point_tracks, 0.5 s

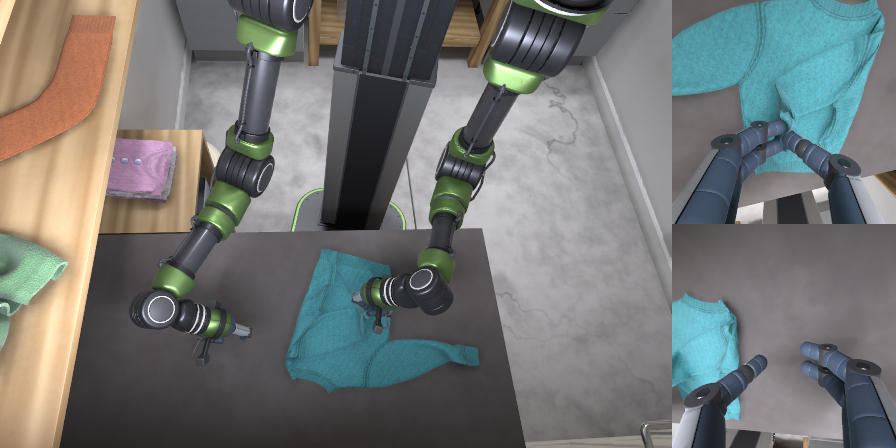R -240 255 1041, 14 43 89, -99 0 15, 36, tips 0 -27 146, 12 26 147, -12 26 147. L 80 199 1089, -16 40 90, -96 -28 -5, 0, tips 0 6 144, 12 -7 146, -12 -7 146. Base. Camera 1186, 7 -42 -91
0: (210.2, 322.4, 0.933)
1: (241.9, 334.9, 1.036)
2: (218.8, 333.9, 1.045)
3: (0.000, -0.027, 0.146)
4: (0.012, 0.026, 0.147)
5: (-0.012, 0.026, 0.147)
10: (381.0, 293.2, 0.980)
11: (364.3, 304.9, 1.088)
12: (372.3, 307.2, 1.089)
13: (0.000, 0.006, 0.144)
14: (0.012, -0.007, 0.146)
15: (-0.012, -0.007, 0.146)
base: (0.000, 0.000, 0.000)

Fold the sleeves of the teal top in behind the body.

0: (210.2, 322.3, 0.933)
1: (242.0, 334.8, 1.036)
2: (218.8, 333.9, 1.045)
10: (356.3, 282.5, 0.975)
11: (348.2, 295.9, 1.085)
12: (355.2, 300.8, 1.081)
13: (0.000, -0.001, 0.141)
14: (0.012, 0.000, 0.143)
15: (-0.012, -0.002, 0.143)
